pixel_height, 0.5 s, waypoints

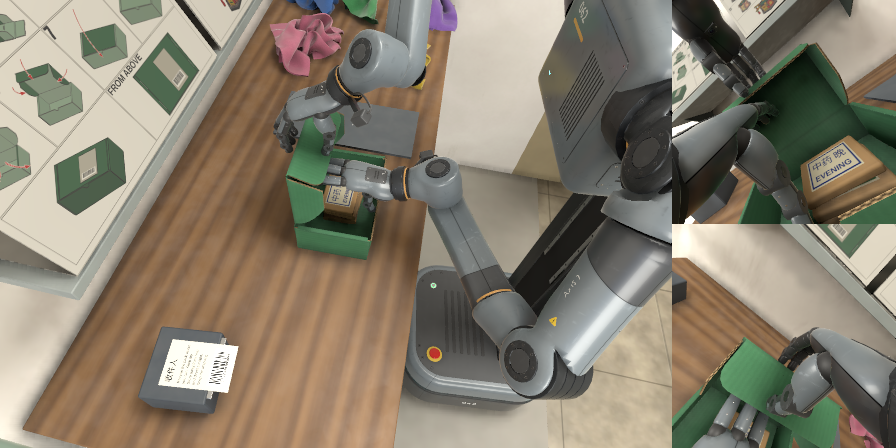R -44 591 579, -3 100 0, -98 -3 19, 50, tips 17 11 124, 26 78 124, 6 78 125, -15 78 121. L 15 710 564, -53 84 12, 82 54 -16, 96, tips 17 35 107, 32 -128 109, 6 -129 110, -20 -127 108. Base. Camera 808, 2 83 56, 100 -2 0

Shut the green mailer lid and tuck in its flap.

R305145215501500502495t500505500i500500500m500500500r500500500 L342190104499500495500t499474514i498520510m500511505r500507506 B500500500
